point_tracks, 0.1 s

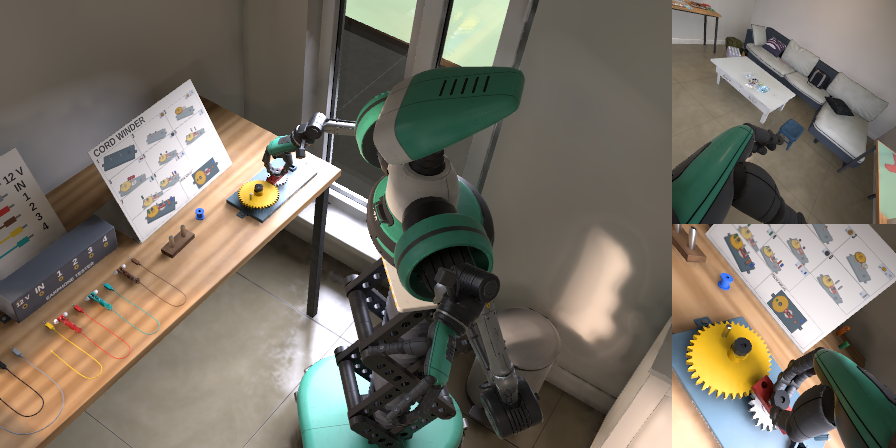R -178 -162 2299, -9 68 73, -97 -22 9, 16, tips 15 32 124, 24 62 125, 6 63 126, -10 42 56, -22 41 52. L 78 257 1214, -87 42 24, -24 -81 54, 96, tips 15 12 123, 21 -106 124, 4 -106 125, -13 -107 122, -28 -104 102. Base. Camera 1613, 8 -69 -72
0: (278.0, 140.3, 2.211)
1: (282.5, 171.2, 2.297)
2: (271.2, 168.7, 2.300)
3: (0.015, 0.032, 0.124)
4: (0.024, 0.062, 0.125)
5: (0.006, 0.063, 0.126)
6: (-0.010, 0.042, 0.056)
7: (-0.022, 0.041, 0.052)
10: (451.0, 353.5, 1.185)
11: (373.7, 349.7, 1.245)
12: (393.7, 415.8, 1.183)
13: (0.015, 0.012, 0.123)
14: (0.021, -0.106, 0.124)
15: (0.004, -0.106, 0.125)
16: (-0.013, -0.107, 0.122)
17: (-0.028, -0.104, 0.102)
base: (0.000, 0.000, 0.000)

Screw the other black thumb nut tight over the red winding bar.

0: (277.5, 140.4, 2.212)
1: (278.9, 171.8, 2.295)
2: (273.8, 168.5, 2.303)
3: (0.018, 0.058, 0.113)
4: (0.021, 0.048, 0.120)
5: (0.006, 0.049, 0.119)
6: (-0.010, 0.043, 0.056)
7: (-0.022, 0.041, 0.051)
10: (450.9, 353.7, 1.186)
11: (373.5, 349.8, 1.245)
12: (393.6, 416.0, 1.183)
